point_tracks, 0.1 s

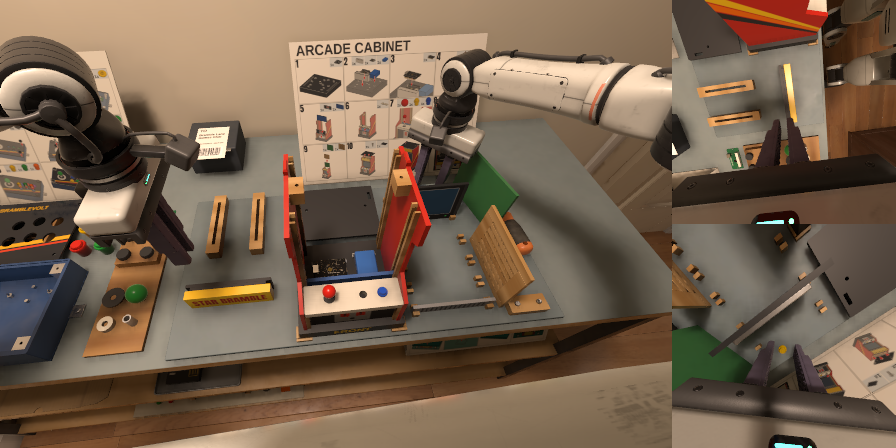R 208 -88 694, 0 59 81, -78 -51 37, 36. L -232 42 456, 0 59 81, 10 80 -59, 12. Base. Head -8 54. Camera 546, 0 -59 -81
0: (440.7, 142.4, 0.597)
1: (436.9, 190.1, 0.684)
2: (415.2, 178.9, 0.704)
10: (138.7, 198.3, 0.359)
11: (178.6, 259.8, 0.447)
12: (182.8, 241.7, 0.465)
base: (0.000, 0.000, 0.000)
head: (-0.139, 0.942)

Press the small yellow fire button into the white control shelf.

0: (440.5, 143.8, 0.599)
1: (436.7, 191.1, 0.686)
2: (415.1, 179.9, 0.707)
10: (138.4, 198.5, 0.359)
11: (178.5, 259.9, 0.446)
12: (182.6, 241.8, 0.465)
